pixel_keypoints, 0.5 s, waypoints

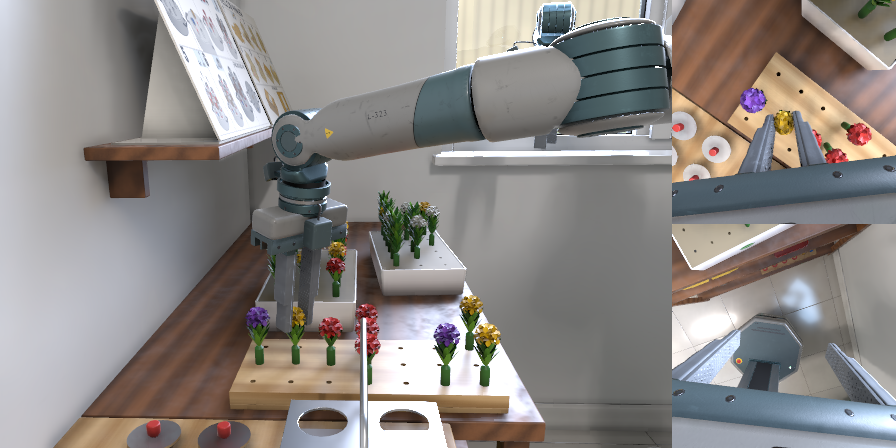R 478 -190 1225, 1 97 23, 50 -21 84, 128. L -59 134 766, -9 94 33, 73 -16 66, 27. Base. Camera 401, -1 -97 -23

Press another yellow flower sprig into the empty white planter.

R712293500 L471427510477544507454552511 B500500500
